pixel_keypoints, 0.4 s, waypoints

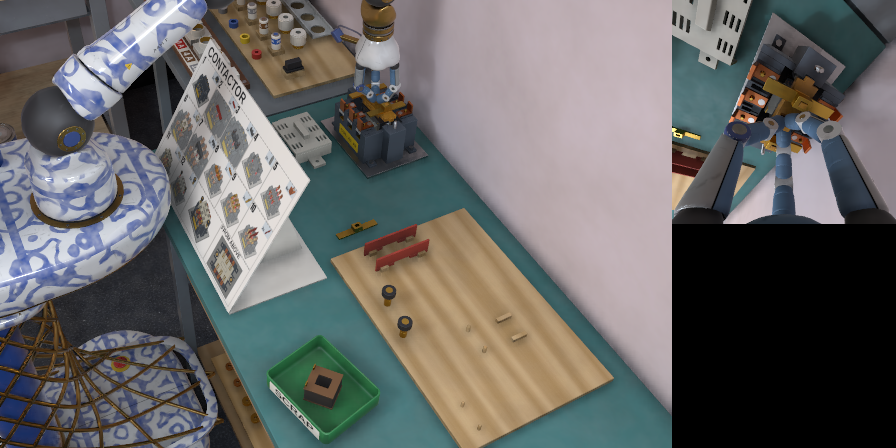R 81 -262 1671, 1 68 74, 87 -37 33, 1, tips 0 -6 145, 8 4 146, -8 5 146. Base. Camera 2006, 4 -68 -73

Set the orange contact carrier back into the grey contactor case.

R540236502535310503542308501t500509495i484493490m516492490 B500500500
